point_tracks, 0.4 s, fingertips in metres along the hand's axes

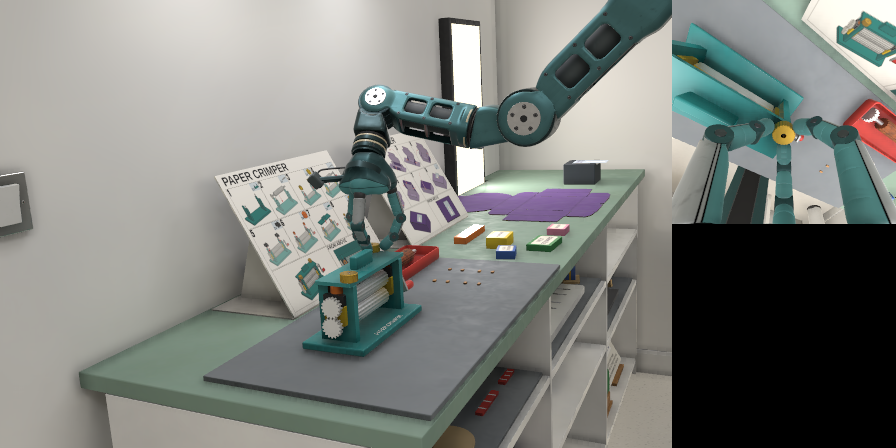R 64 34 1254, 7 98 20, 43 -21 88, 26, tips 0 -22 152, 18 11 152, -18 10 151. Base. Camera 1277, -7 -98 -19
0: (366.7, 174.8, 1.230)
1: (366.1, 245.5, 1.234)
2: (376.1, 239.4, 1.274)
3 thumb: (0.000, -0.022, 0.152)
4 index: (0.018, 0.011, 0.152)
5 middle: (-0.018, 0.010, 0.151)
base: (0.000, 0.000, 0.000)

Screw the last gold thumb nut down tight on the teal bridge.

0: (366.7, 174.8, 1.230)
1: (370.1, 244.4, 1.239)
2: (371.8, 240.7, 1.267)
3 thumb: (0.000, -0.015, 0.149)
4 index: (0.008, 0.005, 0.147)
5 middle: (-0.008, 0.005, 0.147)
